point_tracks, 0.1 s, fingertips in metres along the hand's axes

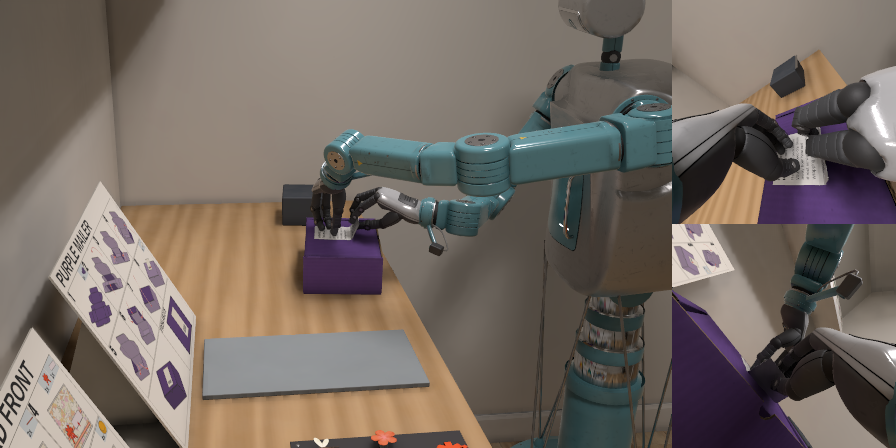R 45 -7 1632, -78 40 49, -57 -77 -28, 3, tips 15 37 124, 20 54 125, 4 56 125. L -13 5 1639, 2 92 38, 48 33 -81, 18, tips 15 -30 125, 21 -63 125, 4 -63 125. Base. Camera 627, 2 -95 -32
0: (402.9, 195.9, 1.574)
1: (359.4, 224.0, 1.635)
2: (353.1, 215.5, 1.629)
3 thumb: (0.015, 0.037, 0.124)
4 index: (0.020, 0.054, 0.125)
5 middle: (0.004, 0.056, 0.125)
10: (327.7, 171.7, 1.593)
11: (333.4, 228.5, 1.624)
12: (324.8, 222.6, 1.655)
13 thumb: (0.015, -0.030, 0.125)
14 index: (0.021, -0.063, 0.125)
15 middle: (0.004, -0.063, 0.125)
base: (0.000, 0.000, 0.000)

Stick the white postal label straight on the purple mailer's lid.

0: (399.9, 194.8, 1.573)
1: (358.4, 225.5, 1.637)
2: (348.5, 212.0, 1.626)
3 thumb: (0.015, 0.029, 0.124)
4 index: (0.020, 0.062, 0.125)
5 middle: (0.004, 0.062, 0.125)
10: (327.7, 176.2, 1.596)
11: (333.6, 232.8, 1.626)
12: (325.2, 226.9, 1.657)
13 thumb: (0.015, -0.031, 0.124)
15 middle: (0.003, -0.064, 0.126)
